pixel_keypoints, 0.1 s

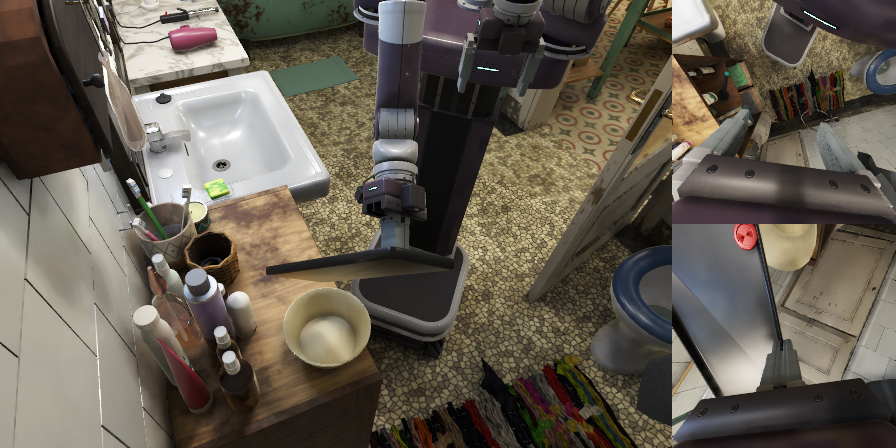R 88 61 651, -3 97 -24, 75 18 64, 2. L 278 -248 781, -1 67 75, 99 9 -7, 94. Camera 1632, 1 -67 -75

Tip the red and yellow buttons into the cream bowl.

R561462511560570486567574481 L674189500
